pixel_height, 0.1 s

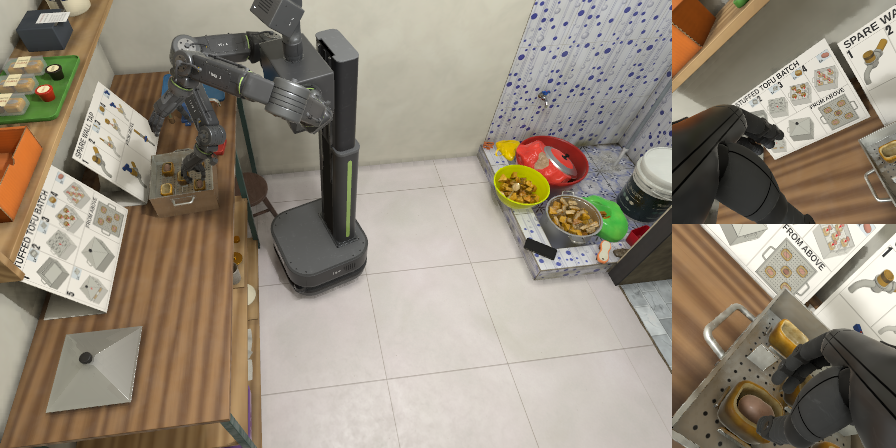R -505 1148 1074, 0 100 0, -98 0 -19, 29, tips 13 18 105, 20 60 105, 6 60 106, -8 34 55, -18 33 49. L -475 830 991, 0 100 0, 91 0 42, 81, tips 13 10 103, 18 -89 104, 3 -90 105, -11 -90 102, -24 -88 86. Base. Camera 1266, 0 80 60, 100 0 0

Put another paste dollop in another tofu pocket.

R191173133t500500500i500500500m500499500r500500500l501500501 L172123436500500500500 B500500500
